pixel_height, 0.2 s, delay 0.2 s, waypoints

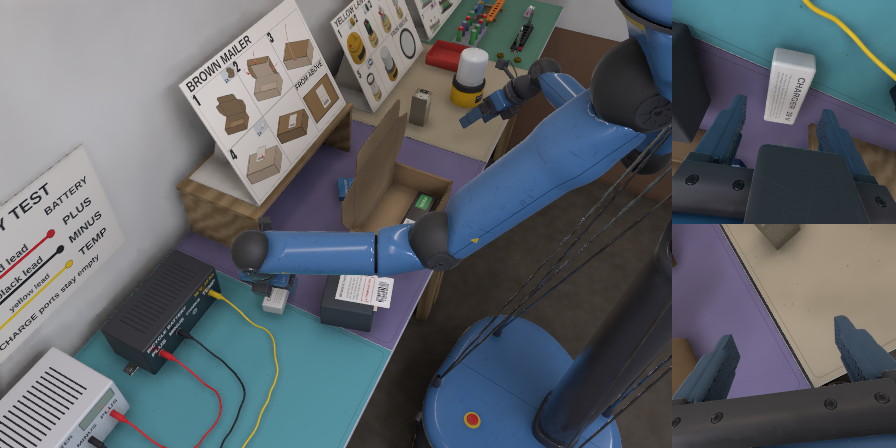R 390 907 1189, -54 81 25, 73 29 62, 94. L -125 937 658, 7 93 35, -98 0 20, 72. Base. Camera 1012, 0 75 66, 100 -1 0

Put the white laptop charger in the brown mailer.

R475118106 L275286048500501500500 B500500500
